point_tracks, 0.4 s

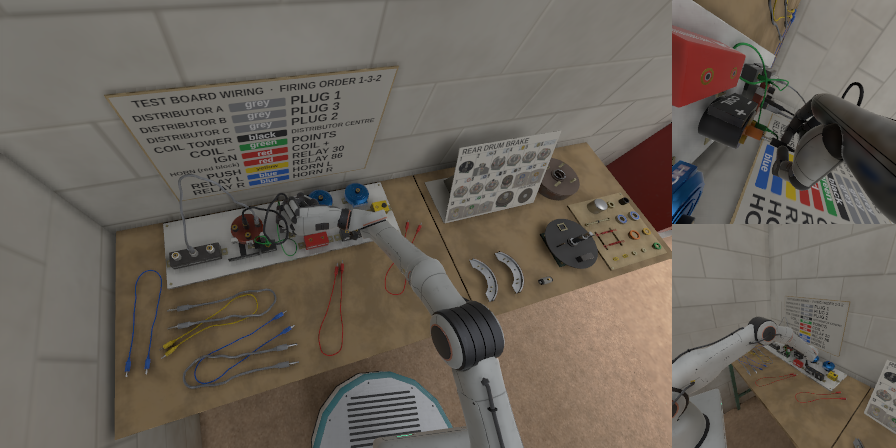R -161 -76 952, -66 -62 42, -75 52 -41, 0, tips 26 52 154, 27 80 156, 9 64 89, -14 61 79, -31 59 73. Base. Camera 989, 11 -43 -89
0: (308.0, 222.5, 0.901)
1: (286.8, 197.5, 0.956)
2: (281.6, 200.6, 0.948)
3: (0.026, 0.052, 0.154)
4: (0.027, 0.080, 0.156)
5: (0.009, 0.064, 0.089)
6: (-0.014, 0.061, 0.079)
7: (-0.031, 0.059, 0.073)
base: (0.000, 0.000, 0.000)

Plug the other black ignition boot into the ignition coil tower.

0: (308.1, 224.2, 0.911)
1: (287.1, 199.4, 0.965)
2: (282.0, 202.4, 0.957)
3: (0.030, 0.072, 0.144)
4: (0.030, 0.060, 0.145)
7: (-0.030, 0.059, 0.073)
